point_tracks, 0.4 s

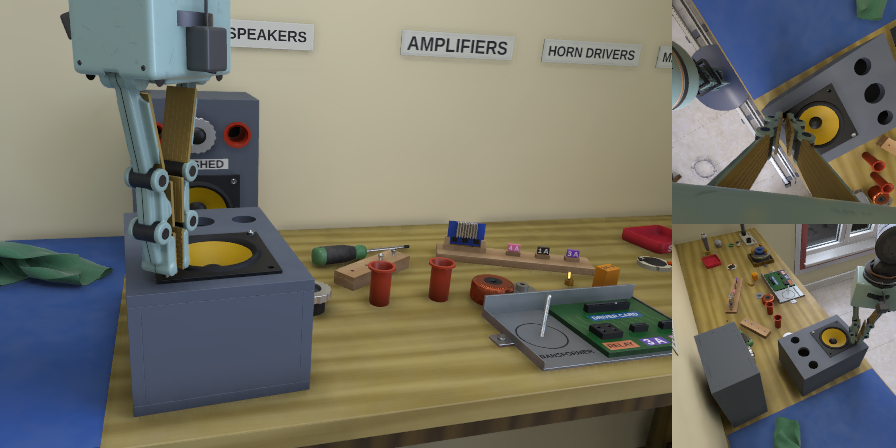R -165 23 560, -5 95 31, 36 -27 89, 7. Camera 369, 5 -95 -31
0: (159.5, 122.2, 0.523)
1: (155.8, 250.9, 0.548)
2: (173.2, 242.3, 0.573)

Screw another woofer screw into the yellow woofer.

0: (159.2, 127.0, 0.524)
1: (156.2, 255.1, 0.550)
2: (172.3, 246.9, 0.572)
